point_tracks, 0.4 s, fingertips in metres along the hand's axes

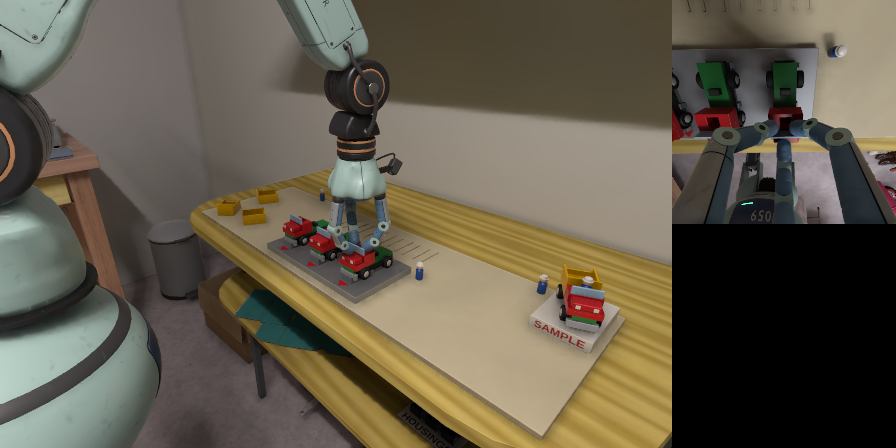R 35 31 654, 3 91 41, 18 40 -90, 17, tips 0 -16 146, 14 8 146, -15 9 146. Base. Camera 384, -2 -91 -41
0: (355.4, 173.5, 0.605)
1: (353.3, 236.6, 0.671)
2: (358.3, 246.3, 0.637)
3 thumb: (0.000, -0.016, 0.146)
4 index: (0.014, 0.008, 0.146)
5 middle: (-0.015, 0.009, 0.146)
base: (0.000, 0.000, 0.000)

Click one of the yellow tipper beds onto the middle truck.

0: (351.7, 156.8, 0.603)
1: (349.7, 222.4, 0.667)
2: (354.9, 230.0, 0.639)
3 thumb: (0.000, -0.013, 0.145)
4 index: (0.011, 0.007, 0.145)
5 middle: (-0.011, 0.007, 0.145)
